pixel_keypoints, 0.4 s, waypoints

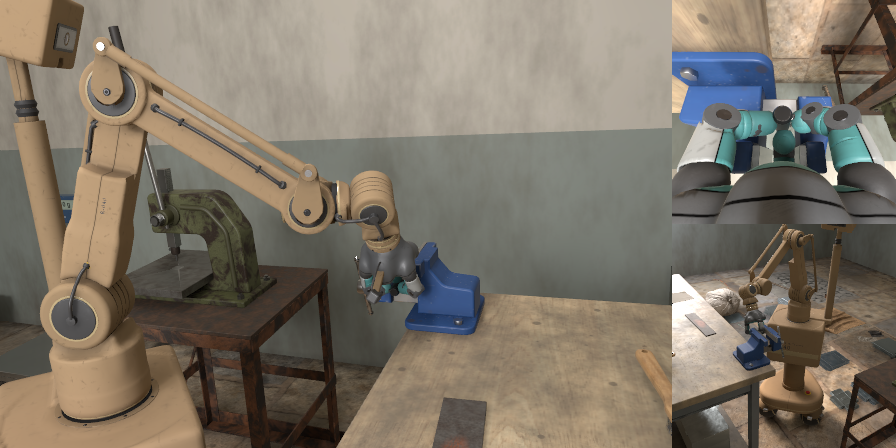R 111 112 1055, 25 69 68, -67 -38 63, 11, tips 0 -19 108, 17 10 110, -8 5 101. Camera 1361, -7 -97 -25

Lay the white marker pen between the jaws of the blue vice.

R549523520565590522557583515t500502499i492496493m495503505
